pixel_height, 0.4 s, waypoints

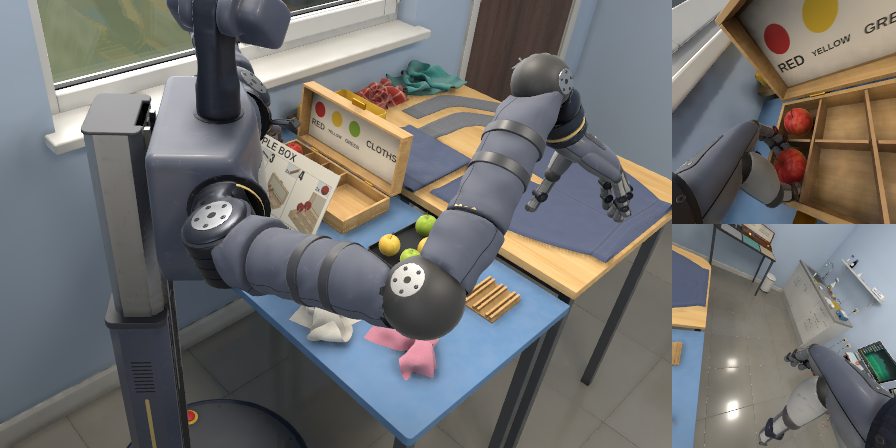R 380 525 777, 0 100 0, 100 0 9, 96, tips 15 -12 123, 21 106 124, 4 106 125, -13 107 122, -28 104 102. L -117 1011 1658, 0 100 1, -20 1 -98, 47, tips 15 -13 124, 24 -75 125, 6 -75 125, -10 -43 56, -22 -42 51. Base. Camera 1061, 4 60 80, 100 -7 0

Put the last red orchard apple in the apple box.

R571204536 L271156050500500500503t500502500i500498500m500498500r500500500l500500500 B500500500
